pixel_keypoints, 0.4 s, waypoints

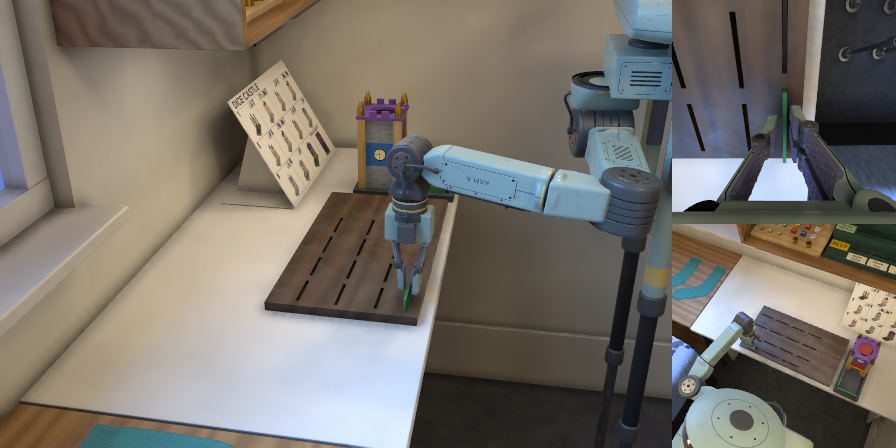R 138 106 1445, 3 90 43, 97 7 -23, 14. Base. Camera 770, -3 -90 -43

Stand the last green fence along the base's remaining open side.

R572497500567581499577583501 B500500500
